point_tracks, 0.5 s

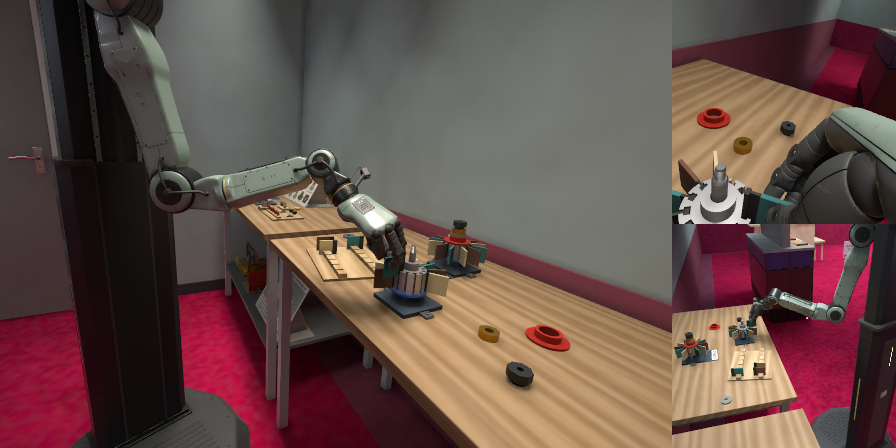R 127 78 730, 34 87 36, 51 15 -85, 0, tips 19 46 149, 31 65 150, 8 66 150, -14 51 68. Base. Camera 372, 6 -97 -24
0: (375.4, 210.7, 0.687)
1: (388.3, 256.3, 0.738)
2: (394.1, 258.4, 0.721)
3: (0.019, 0.046, 0.149)
4: (0.031, 0.065, 0.150)
5: (0.008, 0.066, 0.150)
6: (-0.014, 0.051, 0.068)
base: (0.000, 0.000, 0.000)

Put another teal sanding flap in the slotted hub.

0: (373.9, 225.1, 0.694)
1: (386.8, 269.2, 0.746)
2: (392.6, 271.7, 0.728)
3: (0.021, 0.062, 0.144)
4: (0.029, 0.058, 0.148)
5: (0.008, 0.060, 0.147)
